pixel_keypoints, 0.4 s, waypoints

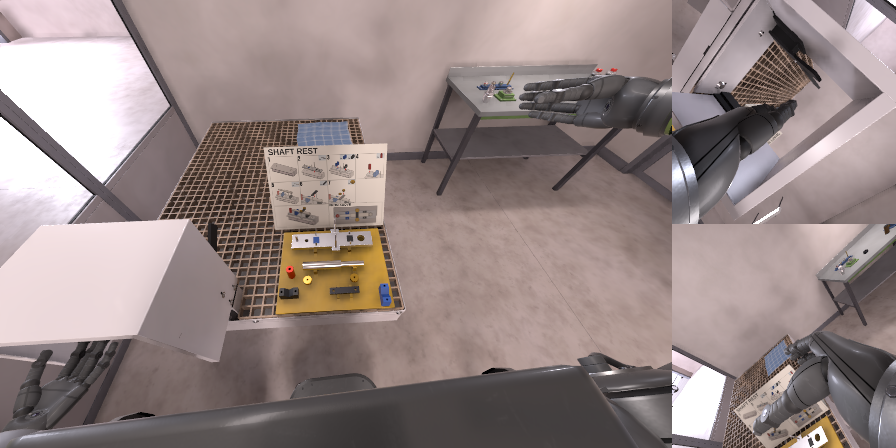R 302 -196 338, -89 -18 41, 44 -54 72, 81, tips 13 -10 103, 18 89 104, 3 90 105, -11 90 102, -24 88 86. L -446 196 344, 2 -100 -6, -2 6 -100, 27, tips 58 -73 73, 27 -110 91, 5 -117 97, -17 -108 96, -38 -93 80. Base. Camera 1599, 0 -62 -79

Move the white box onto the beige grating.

R812297506 L270657726223601633253573605t501500501i501501500m500500500r500497497l500500500 B500500500
